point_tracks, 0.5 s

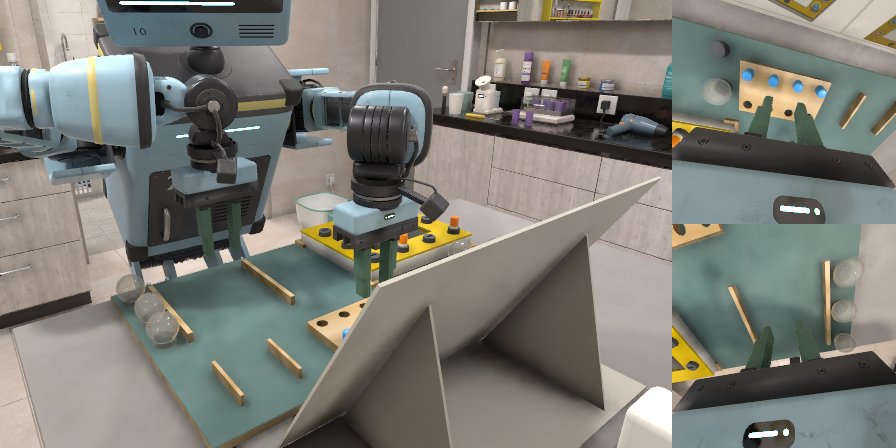R -172 29 750, 0 93 37, -80 22 -56, 32. L 54 82 695, 0 93 37, -79 23 -56, 32. Base. Camera 420, 0 -93 -37
0: (213.4, 164.7, 0.707)
1: (236.3, 238.3, 0.765)
2: (204.6, 246.7, 0.736)
10: (376.3, 200.4, 0.650)
11: (359.5, 287.5, 0.680)
12: (387.3, 276.6, 0.709)
base: (0.000, 0.000, 0.000)

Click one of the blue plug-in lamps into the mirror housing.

0: (213.4, 164.8, 0.707)
1: (236.4, 238.3, 0.765)
2: (204.6, 246.7, 0.736)
10: (372.3, 241.3, 0.645)
11: (356.0, 327.5, 0.674)
12: (384.2, 314.9, 0.703)
